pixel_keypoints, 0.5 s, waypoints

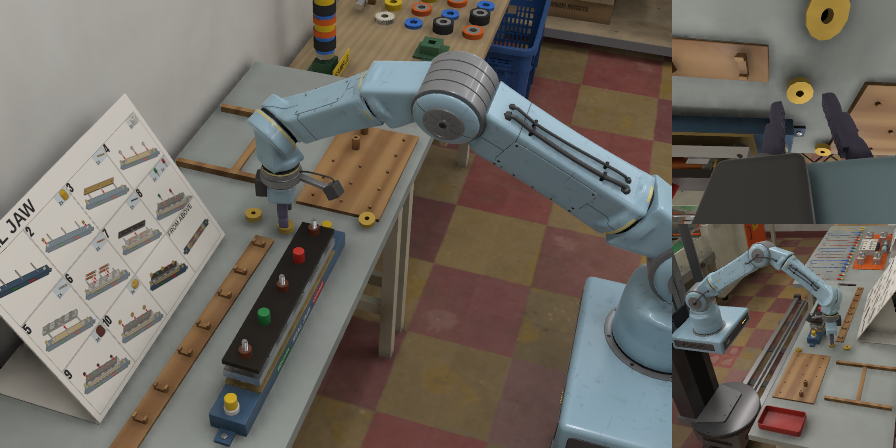R -90 -9 1470, 0 75 66, 8 -65 75, 37. Base. Camera 1003, 0 -75 -66

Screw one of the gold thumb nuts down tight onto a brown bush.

R445427514446523514450491513 B500500500
